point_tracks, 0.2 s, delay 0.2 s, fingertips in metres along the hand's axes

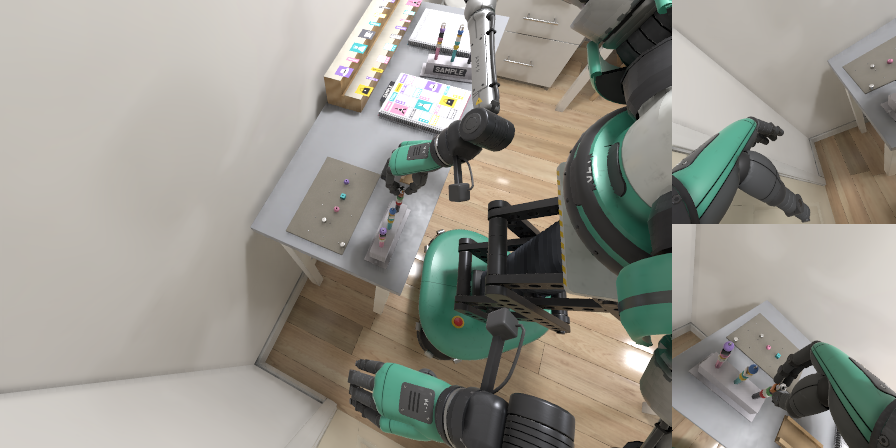R 144 -76 646, 10 39 91, -95 -23 20, 11, tips 14 33 125, 23 57 125, 6 61 125, -10 43 56, -22 42 51. L 93 236 458, 10 39 92, 97 16 -17, 96, tips 15 12 123, 21 -106 124, 4 -106 125, -13 -107 122, -28 -104 102. Base. Camera 1537, -10 -39 -92
0: (408.4, 154.5, 0.537)
1: (408.7, 189.4, 0.643)
2: (394.5, 186.5, 0.649)
3 thumb: (0.014, 0.033, 0.125)
4 index: (0.023, 0.057, 0.125)
5 middle: (0.006, 0.061, 0.125)
6 ring: (-0.010, 0.043, 0.056)
7 little: (-0.022, 0.042, 0.051)
10: (404.9, 385.5, 0.348)
11: (434.8, 386.8, 0.448)
12: (358.7, 367.7, 0.468)
13 thumb: (0.015, 0.012, 0.123)
14 index: (0.021, -0.106, 0.124)
15 middle: (0.004, -0.106, 0.125)
16 ring: (-0.013, -0.107, 0.122)
17 little: (-0.028, -0.104, 0.102)
base: (0.000, 0.000, 0.000)

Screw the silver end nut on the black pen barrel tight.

0: (409.5, 154.2, 0.536)
1: (409.2, 183.1, 0.648)
2: (395.3, 191.9, 0.643)
3 thumb: (0.015, 0.030, 0.124)
4 index: (0.024, 0.062, 0.125)
5 middle: (0.006, 0.063, 0.125)
6 ring: (-0.010, 0.041, 0.064)
7 little: (-0.021, 0.041, 0.057)
10: (405.0, 385.3, 0.348)
11: (434.9, 386.6, 0.448)
12: (358.7, 367.6, 0.468)
